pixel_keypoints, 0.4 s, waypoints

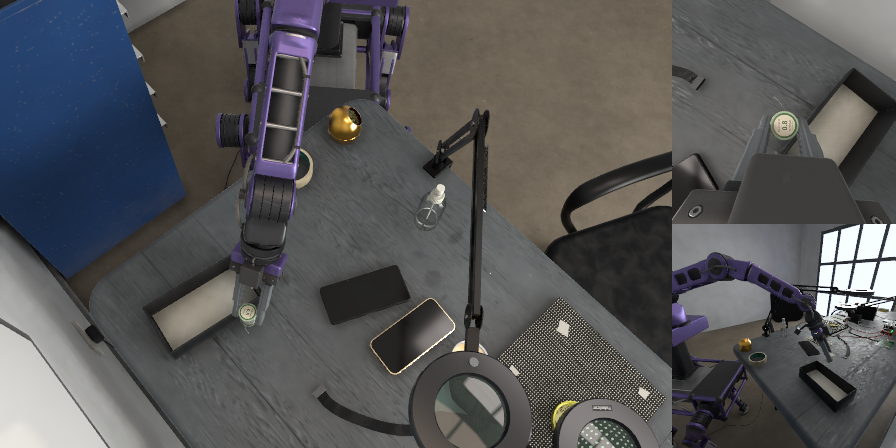R -149 152 1001, -22 78 59, -94 -33 8, 30. Camera 1064, 6 -42 -90

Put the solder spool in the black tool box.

R341545495342626497332620495
